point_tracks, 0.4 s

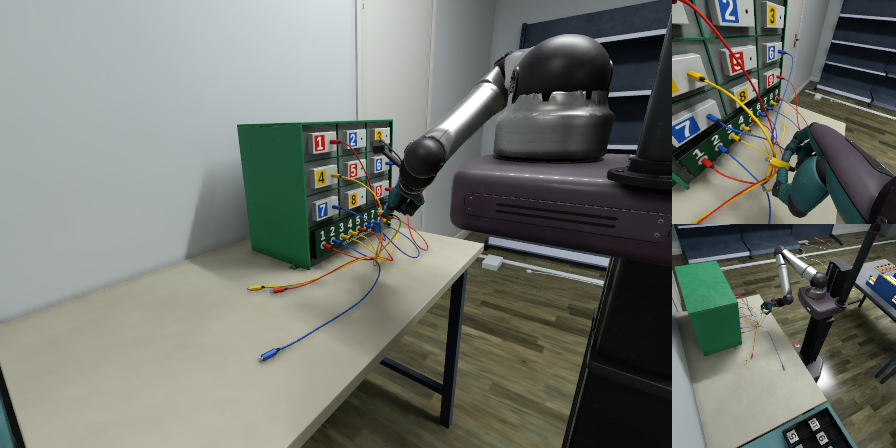R 131 -18 831, -41 75 52, 48 -31 82, 1, tips 18 34 106, 19 56 108, 7 45 62, -10 43 56, -22 42 51. Base. Camera 418, -3 -95 -31
0: (410.0, 178.0, 0.768)
1: (384.1, 217.3, 0.822)
2: (387.0, 214.9, 0.840)
3: (0.018, 0.034, 0.106)
4: (0.019, 0.056, 0.108)
5: (0.007, 0.045, 0.062)
6: (-0.010, 0.043, 0.056)
7: (-0.022, 0.042, 0.051)
base: (0.000, 0.000, 0.000)

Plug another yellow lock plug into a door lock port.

0: (422.5, 156.5, 0.859)
1: (399.5, 192.4, 0.922)
2: (402.8, 190.8, 0.937)
3: (0.019, 0.041, 0.102)
4: (0.020, 0.049, 0.104)
5: (0.007, 0.044, 0.063)
6: (-0.010, 0.042, 0.056)
7: (-0.021, 0.041, 0.051)
